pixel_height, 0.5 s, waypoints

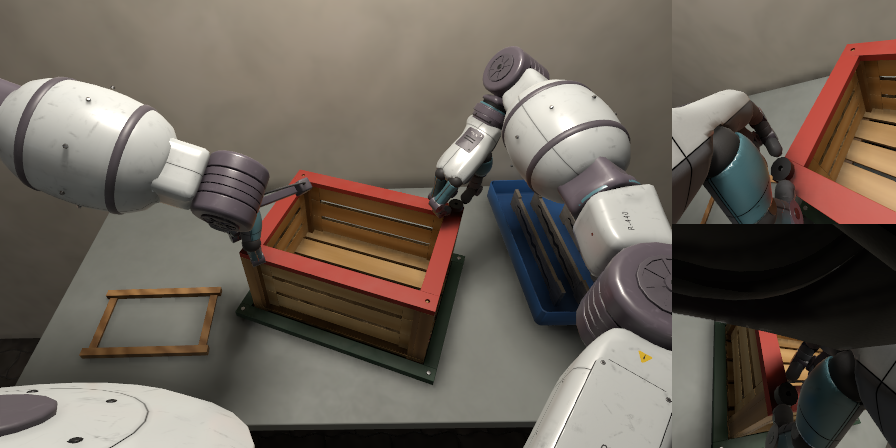R 210 574 612, -2 100 1, -81 -1 -59, 19, tips 24 31 134, 25 86 136, 9 54 93. L -180 575 520, 2 100 -1, 51 -2 -86, 19, tips 24 -30 133, 25 -86 135, 9 -54 93. Base. Camera 764, -2 71 71, 100 3 0

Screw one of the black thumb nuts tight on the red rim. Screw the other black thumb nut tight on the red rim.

R453206191499460498501t500499500m500500500 L247246189500460503501t500500500i500500500m500500500 B500500500
